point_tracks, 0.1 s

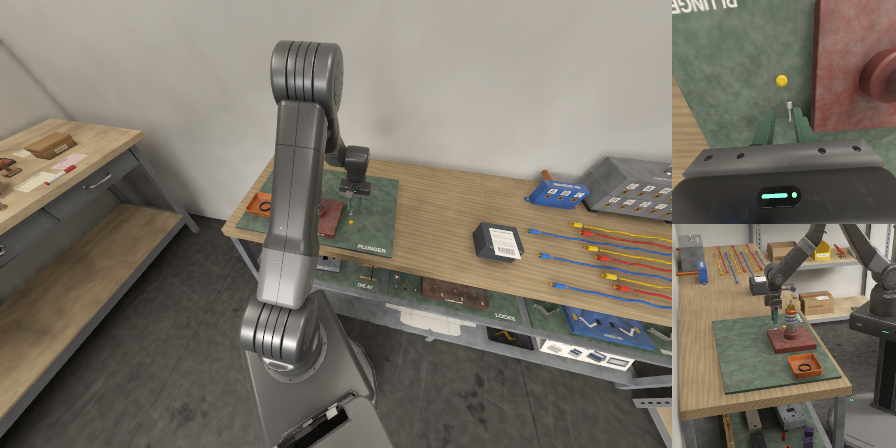R 70 -66 887, 0 63 78, -97 -17 14, 26. Base. Camera 708, 0 -63 -77
0: (354.7, 182.9, 0.794)
1: (358.4, 207.2, 0.883)
2: (346.9, 205.3, 0.890)
base: (0.000, 0.000, 0.000)

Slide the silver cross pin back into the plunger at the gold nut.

0: (353.4, 183.9, 0.797)
1: (357.2, 208.0, 0.887)
2: (345.8, 206.1, 0.893)
